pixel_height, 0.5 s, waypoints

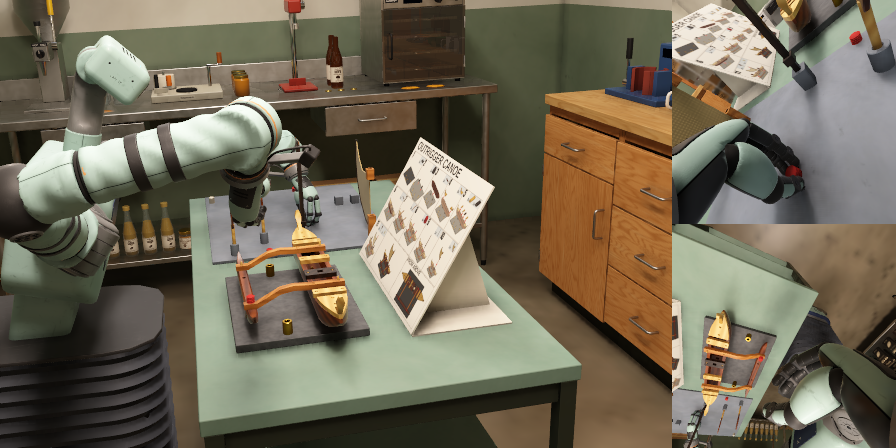R -123 308 1037, 13 20 97, -41 90 -13, 20, tips 13 23 105, 20 55 105, 5 56 105. L -99 605 1815, 0 100 0, -66 0 75, 9, tips 13 -26 105, 20 -47 106, 5 -48 105. Base. Camera 626, -1 32 95, 100 5 0

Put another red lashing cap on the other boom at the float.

R260197319500500500501t500500500m500500500 L307216031500500500491t501491497i499502498m500504498
